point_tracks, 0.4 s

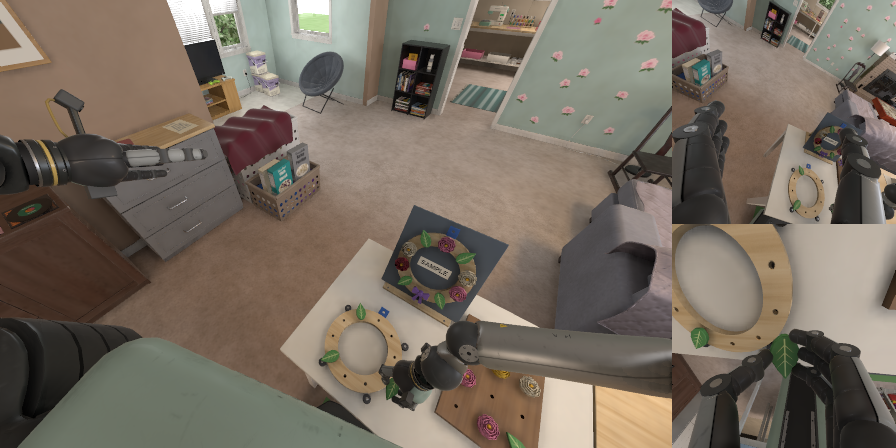R 156 438 641, -23 65 72, 81 54 -23, 27, tips 0 -22 144, 23 15 146, 0 23 146, -23 15 146. L -305 -123 447, 49 -27 83, 86 4 -50, 126, tips 0 76 145, 23 -74 147, 0 -74 147, -23 -74 147. Base. Camera 861, 0 -68 -73
0: (413.7, 376.9, 0.555)
1: (385.5, 379.3, 0.647)
2: (400.7, 391.4, 0.636)
3: (0.000, -0.022, 0.144)
4: (0.023, 0.015, 0.146)
5: (0.000, 0.023, 0.146)
6: (-0.023, 0.015, 0.146)
10: (86.3, 160.9, 0.348)
11: (195.1, 153.5, 0.411)
12: (154.4, 161.1, 0.484)
13: (0.000, 0.076, 0.145)
14: (0.023, -0.074, 0.147)
15: (0.000, -0.074, 0.147)
16: (-0.023, -0.074, 0.147)
base: (0.000, 0.000, 0.000)

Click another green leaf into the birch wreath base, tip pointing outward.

0: (386.7, 370.2, 0.562)
1: (368.2, 379.6, 0.648)
2: (380.0, 382.0, 0.648)
3: (0.000, 0.008, 0.129)
4: (0.023, -0.002, 0.139)
5: (0.000, 0.006, 0.140)
6: (-0.023, -0.003, 0.138)
10: (86.3, 160.9, 0.348)
11: (195.1, 153.6, 0.410)
12: (154.3, 161.1, 0.484)
